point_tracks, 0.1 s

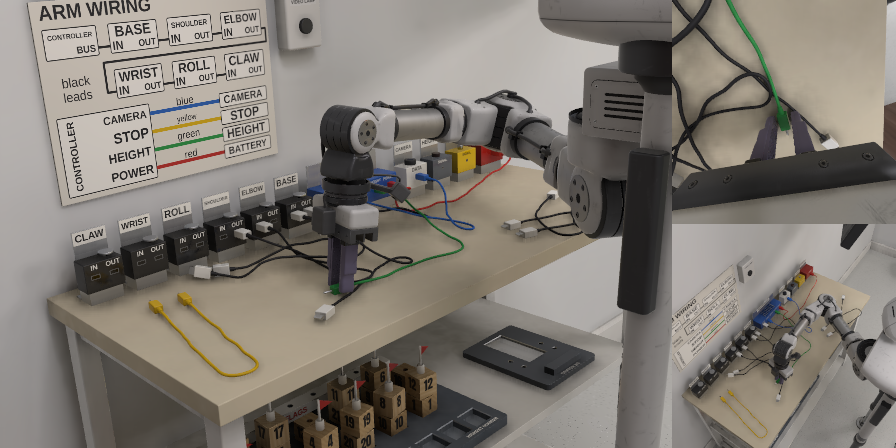R 7 84 1168, -5 97 25, 51 24 -83, 21. Base. Camera 460, -6 -95 -31
0: (344.2, 200.6, 1.138)
1: (332.8, 275.8, 1.185)
2: (347.1, 284.1, 1.151)
base: (0.000, 0.000, 0.000)

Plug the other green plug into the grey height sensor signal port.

0: (344.3, 200.5, 1.138)
1: (336.4, 277.9, 1.176)
2: (343.4, 281.9, 1.159)
